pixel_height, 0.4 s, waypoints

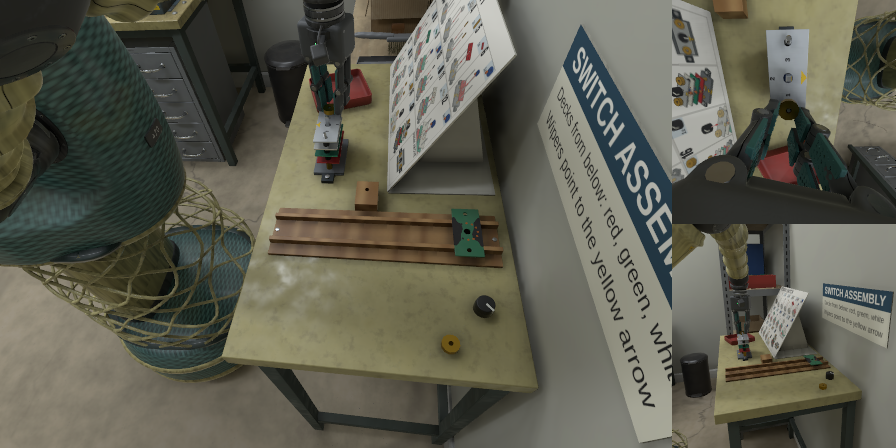R -41 416 613, 0 100 0, -91 0 41, 23. Camera 521, -7 80 60, 100 8 0

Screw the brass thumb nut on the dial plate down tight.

R335097106499543500492
